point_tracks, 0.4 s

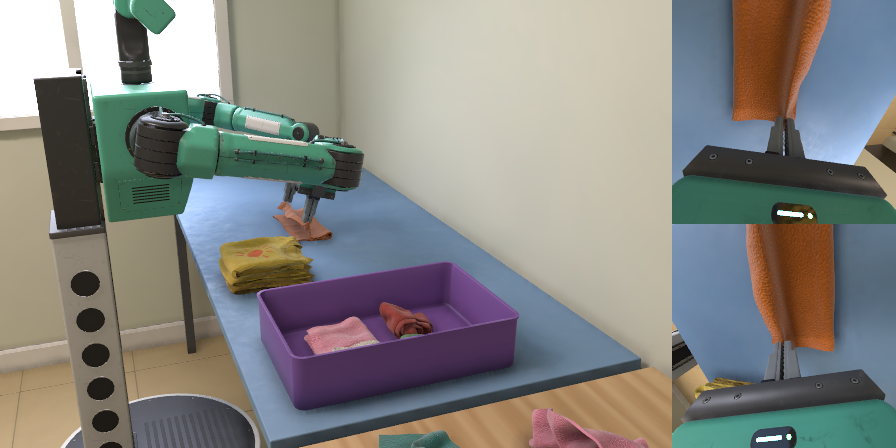R -83 -16 2029, -26 93 24, 91 16 38, 3. L -151 -82 2211, -27 93 24, -91 -16 -39, 4. Base. Camera 740, -2 -94 -34
0: (316.9, 177.9, 2.000)
1: (302.6, 217.0, 2.024)
2: (309.8, 218.2, 2.033)
10: (296.7, 160.3, 2.183)
11: (283.4, 196.2, 2.206)
12: (290.5, 197.5, 2.216)
base: (0.000, 0.000, 0.000)

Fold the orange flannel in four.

0: (316.5, 186.9, 2.009)
1: (301.0, 225.2, 2.032)
2: (307.3, 226.6, 2.040)
10: (297.0, 168.7, 2.192)
11: (281.7, 203.7, 2.213)
12: (289.3, 205.5, 2.224)
